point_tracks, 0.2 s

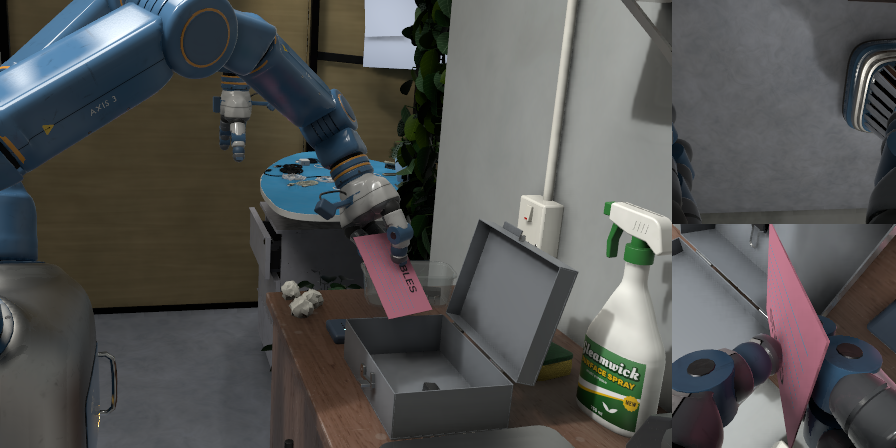R 79 42 1018, 42 89 -15, -51 37 77, 0, tips 0 -11 115, 15 9 120, -15 9 120. L -209 -161 1488, -5 97 25, 24 26 -94, 115, tips 0 72 116, 15 -71 117, -15 -71 117. Camera 449, 5 -97 -26
0: (354.2, 178.0, 1.036)
1: (394.6, 250.4, 1.010)
2: (386.5, 255.2, 1.026)
3: (0.000, -0.011, 0.115)
4: (0.015, 0.009, 0.120)
5: (-0.015, 0.009, 0.120)
10: (234.9, 86.6, 1.458)
11: (237.7, 150.7, 1.425)
12: (230.8, 140.4, 1.551)
13: (0.000, 0.072, 0.116)
14: (0.015, -0.071, 0.117)
15: (-0.015, -0.071, 0.117)

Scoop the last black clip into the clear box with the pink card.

0: (364.2, 181.2, 1.022)
1: (397.4, 258.4, 0.994)
2: (390.3, 262.1, 1.012)
3: (0.000, -0.006, 0.112)
4: (0.015, 0.005, 0.118)
5: (-0.015, 0.005, 0.118)
10: (235.0, 86.6, 1.457)
11: (237.8, 150.7, 1.425)
12: (230.9, 140.4, 1.551)
